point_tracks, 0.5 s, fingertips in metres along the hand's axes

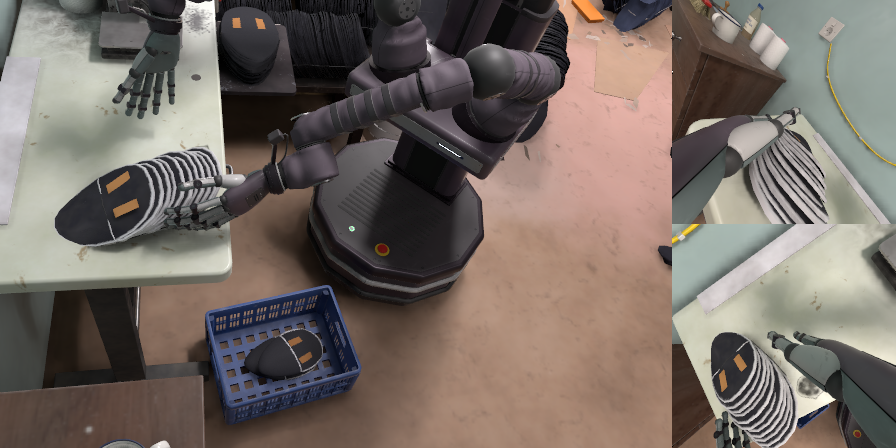R -344 -226 1131, 19 98 -1, -61 12 79, 54, tips 77 100 97, 36 161 108, 6 176 111, -25 165 105, -53 137 92. L -283 -89 1146, -91 -24 35, 38 -80 46, 23, tips 77 -100 97, 32 -133 132, 7 -143 139, -21 -134 134, -47 -113 114. Camera 1739, 17 -58 -80
0: (148.7, 48.6, 1.132)
1: (167.2, 102.9, 1.103)
2: (153.5, 113.5, 1.160)
3 thumb: (0.077, 0.100, 0.097)
4 index: (0.036, 0.161, 0.108)
5 middle: (0.006, 0.176, 0.111)
6 ring: (-0.025, 0.165, 0.105)
7 little: (-0.053, 0.137, 0.092)
10: (244.4, 191.7, 1.104)
11: (198.4, 170.3, 1.156)
12: (187.6, 186.9, 1.136)
13 thumb: (0.077, -0.100, 0.097)
14 index: (0.032, -0.133, 0.132)
15 middle: (0.007, -0.143, 0.139)
16 ring: (-0.021, -0.134, 0.134)
17 little: (-0.047, -0.113, 0.114)

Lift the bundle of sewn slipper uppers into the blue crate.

0: (148.8, 48.4, 1.133)
1: (167.2, 102.8, 1.103)
2: (153.4, 113.3, 1.160)
3 thumb: (0.076, 0.099, 0.098)
4 index: (0.036, 0.163, 0.105)
6 ring: (-0.025, 0.165, 0.106)
7 little: (-0.053, 0.136, 0.093)
10: (242.9, 184.5, 1.114)
11: (196.2, 164.7, 1.163)
12: (186.3, 180.9, 1.144)
14 index: (0.032, -0.133, 0.131)
15 middle: (0.003, -0.140, 0.141)
16 ring: (-0.021, -0.133, 0.134)
17 little: (-0.047, -0.112, 0.114)
